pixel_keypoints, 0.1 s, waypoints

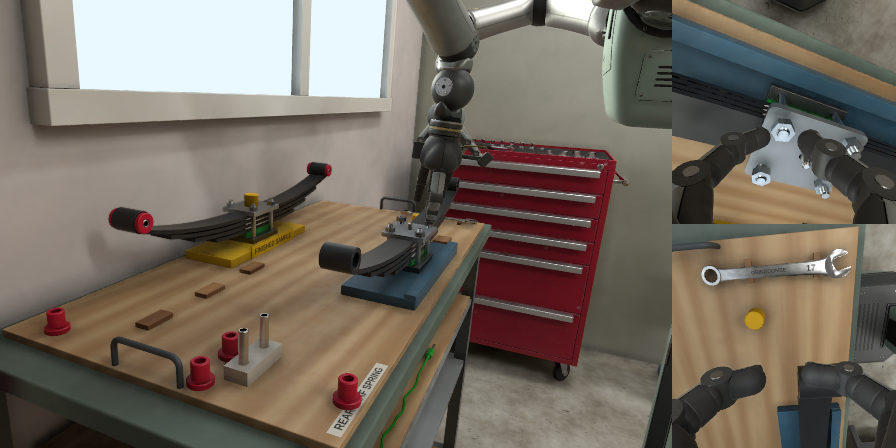R 273 -166 1265, -4 96 26, 91 14 -39, 23, tips 0 -21 128, 23 98 133, 0 20 131, -23 102 129. L 182 -21 947, -13 97 23, -13 21 -97, 20, tips 0 20 144, 23 -102 129, 0 -18 146, -23 -103 129. Base. Camera 343, 5 -96 -26

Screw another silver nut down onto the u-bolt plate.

R609332500596402500613404499t500499500i500504496m500500500r500500500 L603394502594489505590484499t500497500i500500501m500503500r500499500 B500500500
